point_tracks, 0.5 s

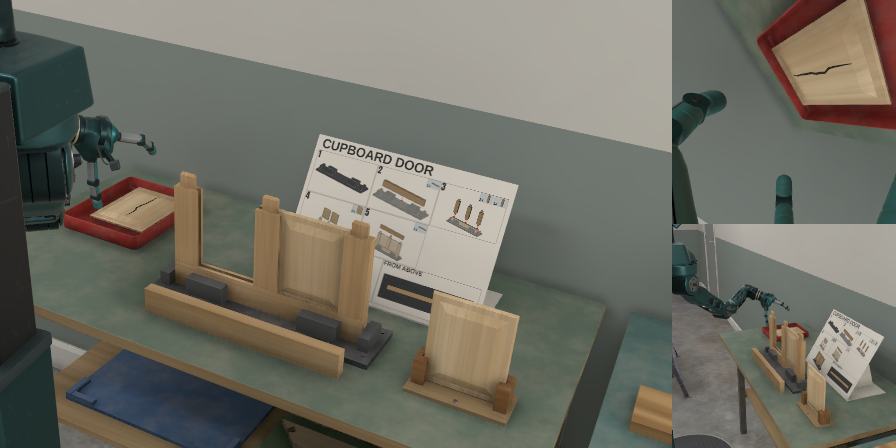R -458 -142 1825, 27 30 91, -95 24 21, 148, tips 0 -67 152, 99 57 135, -60 35 153. Base. Camera 905, 7 -89 -46
0: (91.6, 135.0, 1.716)
1: (156.9, 147.1, 1.808)
2: (86.7, 166.8, 1.843)
3: (0.000, -0.067, 0.152)
4: (0.099, 0.057, 0.135)
5: (-0.060, 0.035, 0.153)
base: (0.000, 0.000, 0.000)

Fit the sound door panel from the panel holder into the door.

0: (91.5, 124.3, 1.707)
1: (155.3, 145.2, 1.799)
2: (82.1, 162.8, 1.824)
5: (-0.060, 0.034, 0.153)
